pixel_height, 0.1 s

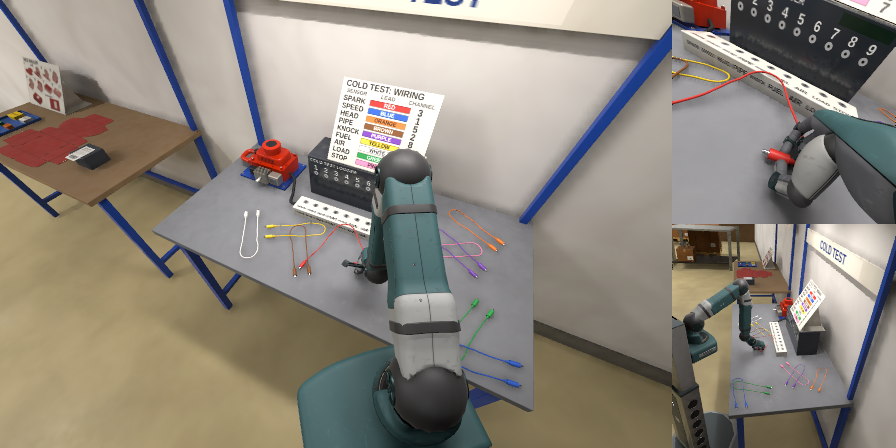R 82 856 537, -32 94 12, 37 1 93, 1, tips 18 34 106, 20 57 107, 6 43 69. Base. Head -15 49. Camera 856, 0 75 66, 100 0 0

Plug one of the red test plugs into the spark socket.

R357264011500500500499t501507496i500493496m500500497 B500500500 E500500
